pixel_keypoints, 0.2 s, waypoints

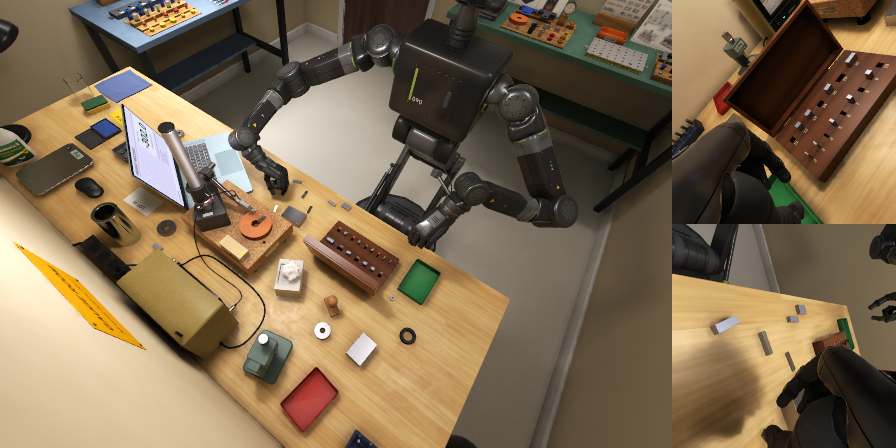R -211 -116 1139, -5 83 55, 100 7 -2, 10, tips 15 29 124, 15 64 125, 7 44 74, -10 40 67, -21 39 60. L 250 48 957, -4 54 84, 84 -43 32, 11, tips 15 -28 125, 15 -65 125, 6 -44 74, -10 -40 66, -21 -39 60. Base. Camera 1712, 4 -54 -84

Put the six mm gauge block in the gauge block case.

R438408484438449500446450500t500500500i500500500m500500500r500500500l500500500 L591489500585517502575526498t500500500i500499500m500500500r500500500l500500500 B500500500
